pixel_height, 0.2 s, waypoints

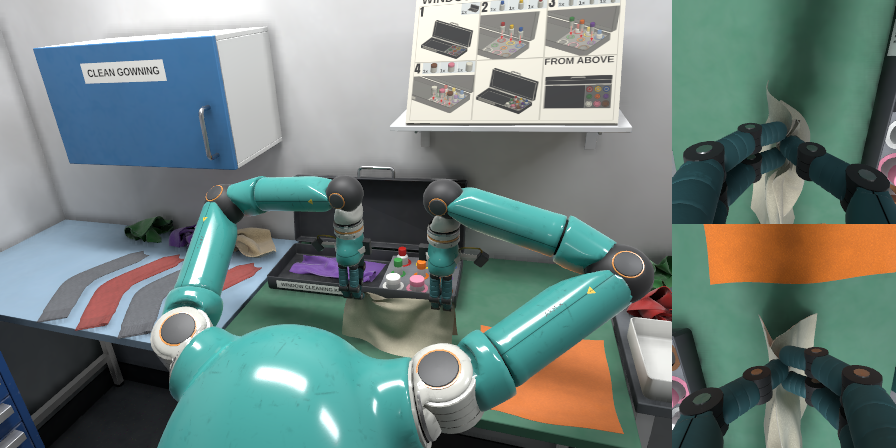R 171 571 829, 2 100 8, -34 8 -94, 0, tips 0 -5 143, 12 5 145, -12 5 145. L -2 572 894, 4 100 7, 33 -8 94, 0, tips 0 6 143, 12 -6 145, -12 -6 145. Base. Camera 698, -3 42 91, 100 8 0

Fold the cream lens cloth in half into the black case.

R440291147500500500500t500515492i500488494m500488494 L353281145500500500501t500486492i500511495m500512494 B500500500
